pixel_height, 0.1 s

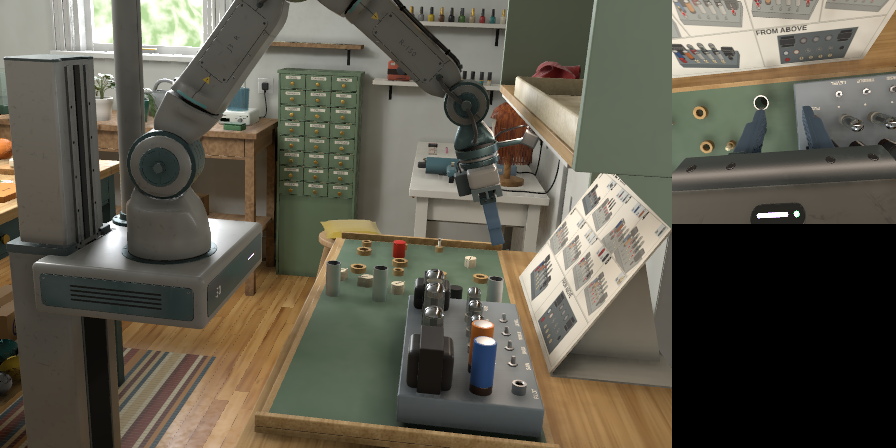R 280 329 1124, 29 95 -5, -15 0 -99, 42. Base. Camera 496, 1 28 96, 100 -4 0

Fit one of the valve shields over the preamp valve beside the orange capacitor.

R497249125500500496500 B500500500
